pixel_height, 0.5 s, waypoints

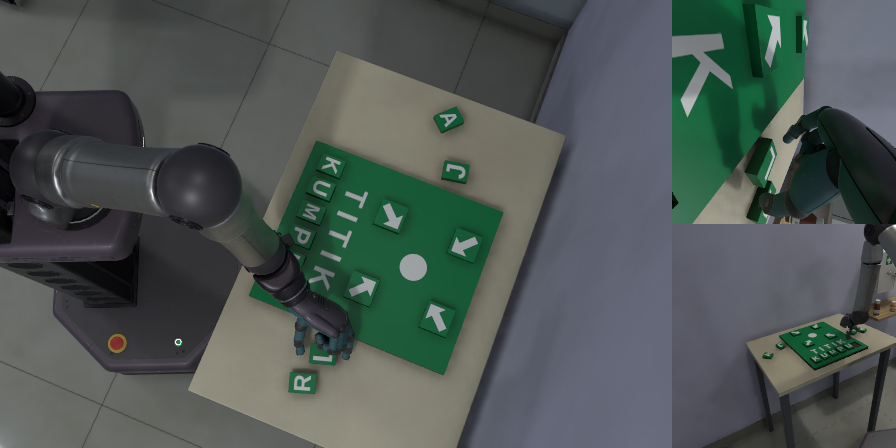R -24 1361 93, -7 69 -72, 99 0 -10, 44, tips 16 6 125, 15 87 126, 7 44 74, -10 40 66, -21 39 60. Base. Camera 1395, 0 97 23, 100 0 0

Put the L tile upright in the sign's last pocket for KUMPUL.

R323350019500500500493t500504500i500495500m500500500r500500500l500500500 B500500500
